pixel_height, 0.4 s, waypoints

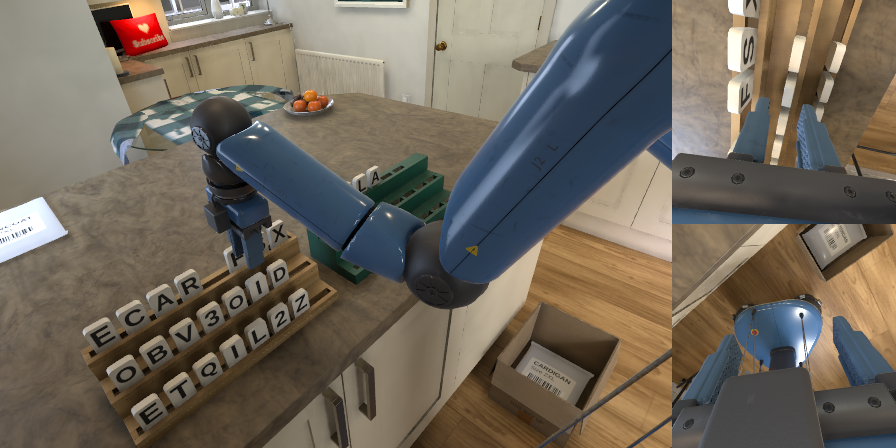R 432 434 701, -3 100 4, 95 1 31, 94. L -177 387 484, -9 99 9, 69 12 -72, 30. Base. Camera 549, -5 57 82, 100 8 0

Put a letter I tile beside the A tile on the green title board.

R557184115 L254279101490500490500 B500500500
